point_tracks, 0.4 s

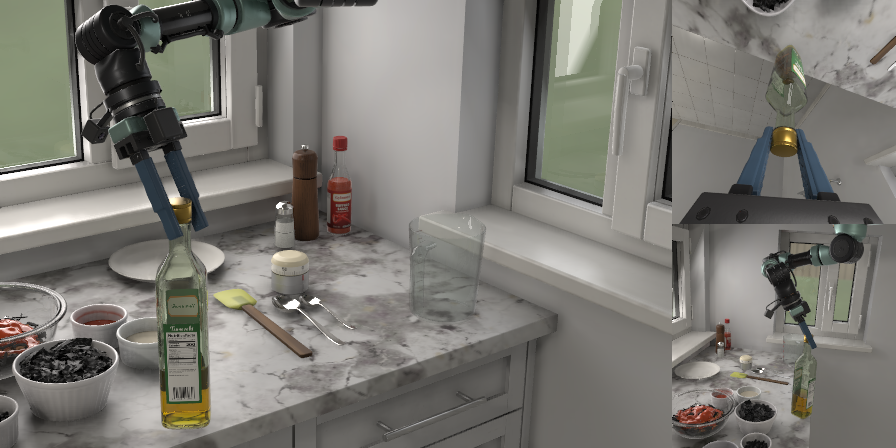R -179 0 1317, 38 92 -1, 61 -25 75, 32. Camera 710, 1 -94 -33
0: (146.2, 130.3, 1.318)
1: (168.9, 228.9, 1.298)
2: (200.1, 218.1, 1.337)

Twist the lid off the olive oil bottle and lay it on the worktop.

0: (144.1, 58.4, 1.308)
1: (174.3, 154.5, 1.297)
2: (187.1, 151.3, 1.312)
